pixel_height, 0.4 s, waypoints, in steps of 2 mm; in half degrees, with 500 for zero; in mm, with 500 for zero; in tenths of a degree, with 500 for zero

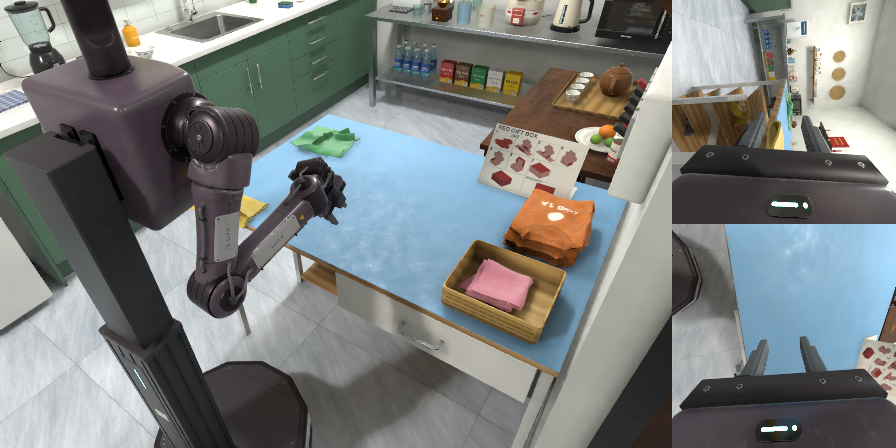R -41 758 977, 24 88 40, 46 -47 75, 45. L -606 906 1377, 61 7 79, 18 -98 -5, 51. Base. Camera 1739, -4 63 77, 100 6 0

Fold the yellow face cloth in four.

L190189405493497480500 B500500500
